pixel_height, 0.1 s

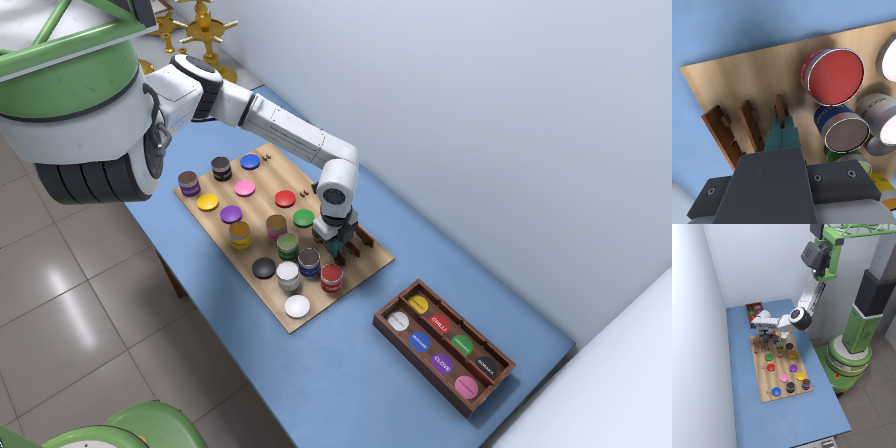R 20 896 642, -1 100 0, -77 -1 -64, 4. Base. Camera 935, 2 78 63, 100 -3 0

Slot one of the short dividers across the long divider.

R335242066500497500496
